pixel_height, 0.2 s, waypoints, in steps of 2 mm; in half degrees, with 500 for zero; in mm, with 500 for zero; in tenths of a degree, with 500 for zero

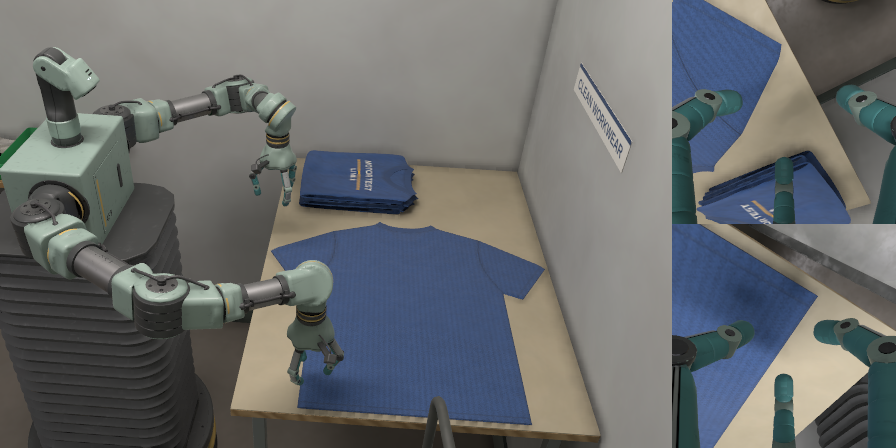R -15 1054 945, 0 100 0, -100 0 6, 56, tips 0 -36 146, 31 18 146, -31 18 146. L -118 963 1481, 0 100 0, -100 0 6, 82, tips 0 55 147, 40 -23 147, -40 -23 147. Base. Camera 1936, 2 58 81, 100 -4 0

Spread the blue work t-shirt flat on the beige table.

R309370437501499501501i500500500m500500500 L280200477501500500483t500492500i493504500m507504500 B500500500
